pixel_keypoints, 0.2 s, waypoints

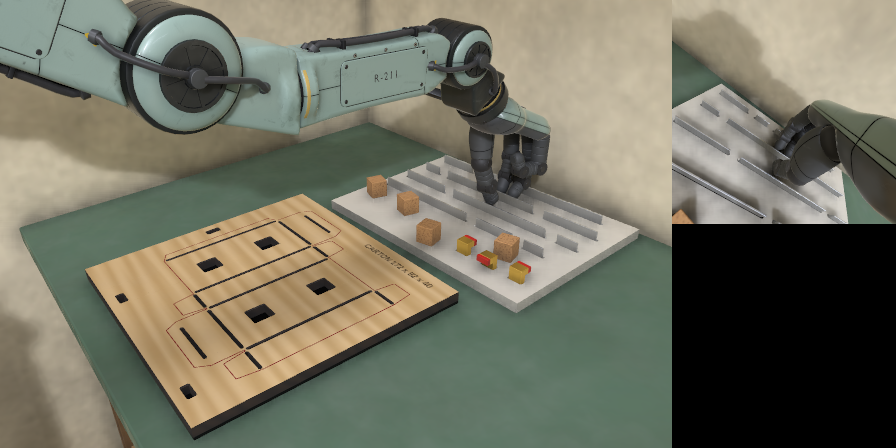R 238 -51 916, 8 86 50, 79 -36 49, 16, tips 19 39 149, 30 74 150, 8 74 150, -13 49 80. Base. Camera 447, -5 -87 -48

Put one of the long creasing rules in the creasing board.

R659333492647456494662445492t500500500i500500500m500500500r500500500 B501500500
